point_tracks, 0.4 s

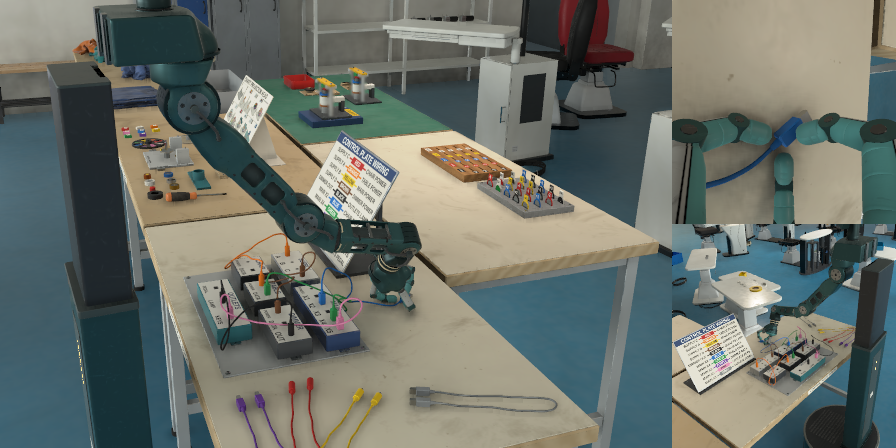R 168 188 1984, 34 61 72, 94 -18 -29, 26, tips 0 -21 136, 18 11 136, -19 11 136. Base. Camera 1744, 0 -93 -37
0: (388.3, 271.5, 1.898)
1: (393.5, 300.1, 1.991)
2: (411.4, 297.2, 1.978)
3: (0.000, -0.021, 0.136)
4: (0.018, 0.011, 0.136)
5: (-0.019, 0.011, 0.136)
base: (0.000, 0.000, 0.000)

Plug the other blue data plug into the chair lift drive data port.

0: (388.2, 273.0, 1.900)
1: (396.0, 301.1, 1.991)
2: (408.9, 299.0, 1.982)
3: (0.000, -0.015, 0.136)
4: (0.012, 0.007, 0.136)
5: (-0.013, 0.008, 0.136)
